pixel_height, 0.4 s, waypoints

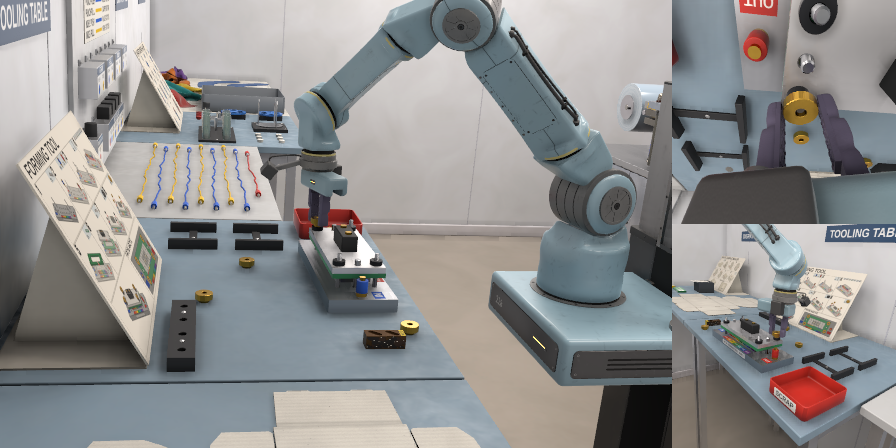R -13 393 1427, 0 100 0, 49 0 -87, 26. Base. Camera 480, 2 27 96, 100 -7 0

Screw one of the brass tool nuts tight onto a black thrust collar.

R314213088500501500511 B500500500
